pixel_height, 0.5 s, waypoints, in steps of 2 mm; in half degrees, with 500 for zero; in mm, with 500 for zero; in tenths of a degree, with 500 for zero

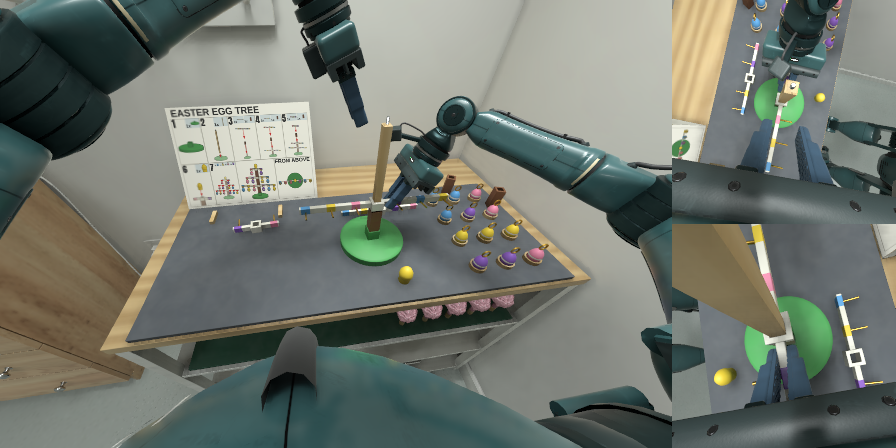R 127 332 416, -46 89 -7, -16 -1 99, 9. L 36 132 401, 38 92 6, 15 1 -99, 28. Base. Camera 1340, 0 70 72, 100 0 0

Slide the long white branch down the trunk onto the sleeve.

R389201503500500500519 L356114604500500500500 B500500500
